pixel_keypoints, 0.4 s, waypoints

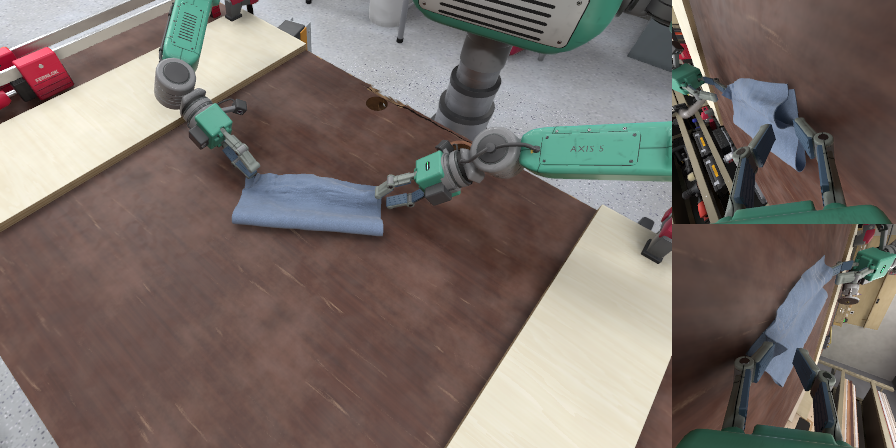R -170 -111 793, 66 74 9, 34 -19 -92, 26. L 97 -52 762, -76 28 59, 64 46 61, 26. Base. Camera 1386, 2 -57 -82

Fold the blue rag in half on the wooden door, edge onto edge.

R361308459399388491404382492 L622399444579453466561438473 B500500500
